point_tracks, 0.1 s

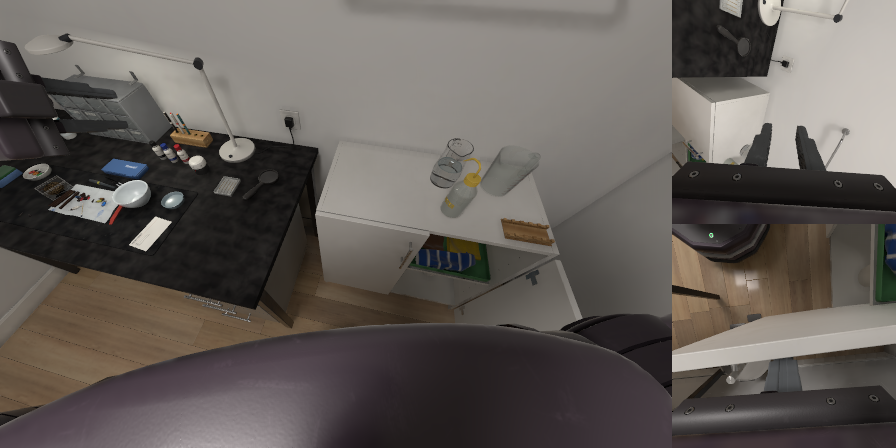R 663 356 574, -14 51 85, 24 -82 53, 0. L -328 -165 323, 29 -38 88, -6 -92 -38, 29. Base. Camera 1000, 0 -54 -84
0: (658.0, 363.1, 0.471)
1: (595.4, 366.4, 0.568)
2: (592.5, 357.5, 0.579)
10: (-37.7, 100.7, 0.218)
11: (99.9, 89.5, 0.314)
12: (115.1, 127.2, 0.333)
base: (0.000, 0.000, 0.000)

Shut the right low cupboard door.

0: (644.0, 361.7, 0.473)
1: (582.4, 364.7, 0.570)
2: (579.5, 354.1, 0.583)
10: (-37.9, 100.9, 0.218)
11: (99.8, 89.5, 0.314)
12: (115.1, 127.2, 0.332)
